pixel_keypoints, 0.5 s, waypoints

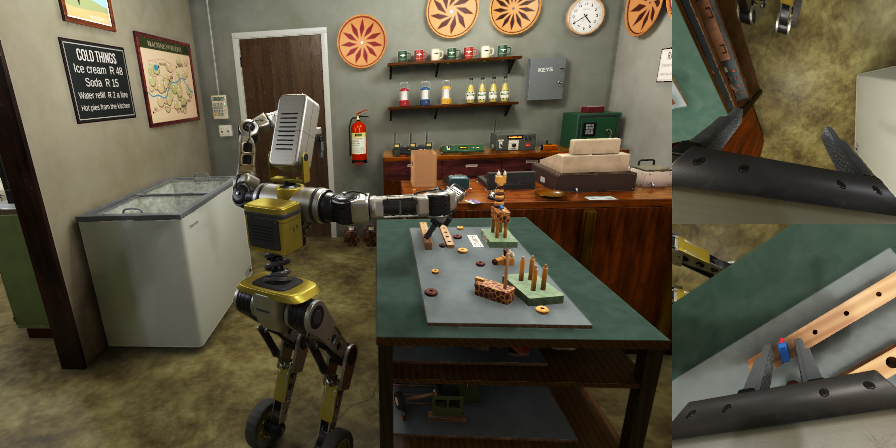R 380 43 1718, -41 78 47, 43 -29 86, 30. L -118 -315 1901, 5 95 30, -86 -12 50, 110. Base. Camera 635, -5 -95 -30

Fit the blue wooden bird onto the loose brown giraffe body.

R606477499590513506591510491 L472355500 B500500500
